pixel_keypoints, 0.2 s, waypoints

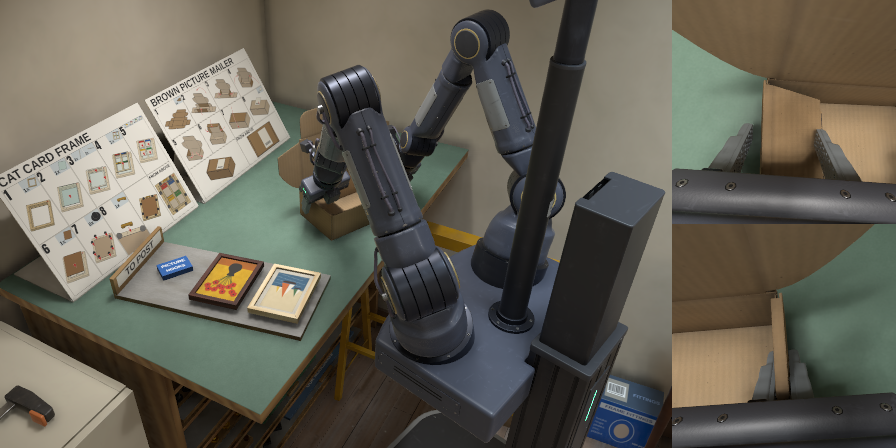R 129 -100 1679, -31 44 85, 82 -34 47, 9. L -42 -53 1558, -17 43 89, 85 -39 35, 66. Base. Camera 1803, 0 -81 -58

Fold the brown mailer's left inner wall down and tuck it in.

R564412502543447503549444501 L492439504487470499470480504 B500500500
